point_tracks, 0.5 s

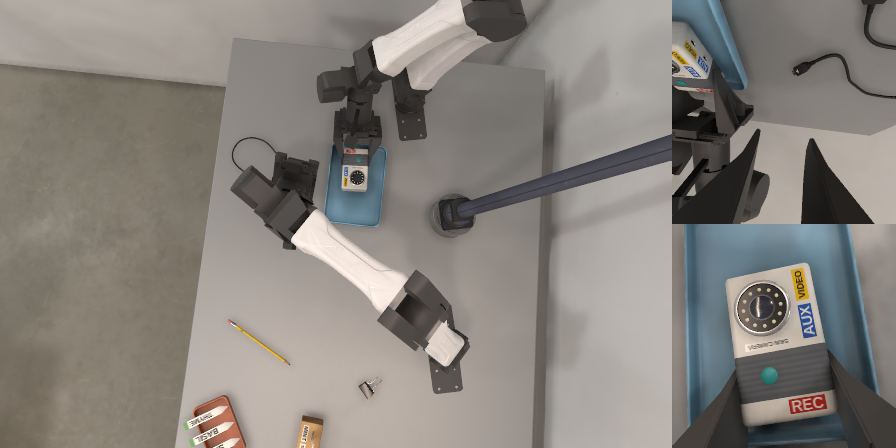R 46 -151 1001, -4 68 73, -100 -5 -1, 60. L -82 -96 911, 14 -62 77, -97 -24 -1, 35. Camera 1845, 2 -13 -99
0: (358.5, 116.0, 0.914)
1: (371.1, 160.4, 1.002)
2: (337.8, 158.7, 1.001)
10: (284.3, 212.2, 0.819)
11: (285.1, 175.8, 0.911)
12: (309.7, 181.8, 0.912)

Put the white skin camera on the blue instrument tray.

0: (358.4, 115.9, 0.913)
1: (374.2, 160.9, 1.000)
2: (334.5, 158.9, 0.999)
10: (284.8, 213.1, 0.820)
11: (286.1, 177.0, 0.913)
12: (310.6, 183.0, 0.913)
